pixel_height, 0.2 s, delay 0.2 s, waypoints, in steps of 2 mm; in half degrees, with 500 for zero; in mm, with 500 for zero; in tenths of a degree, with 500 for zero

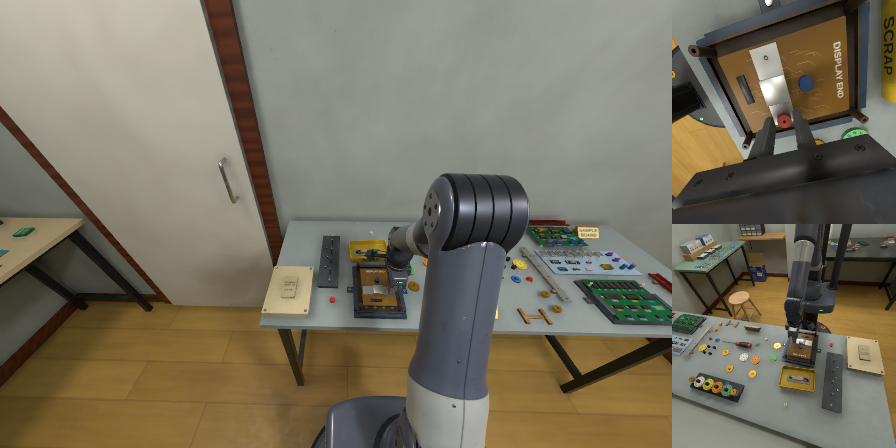R 186 652 447, 0 100 0, 0 0 100, 27. Base. Camera 1504, 0 64 77, 100 0 0

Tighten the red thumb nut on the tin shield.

R390286426500395500487 B500500500
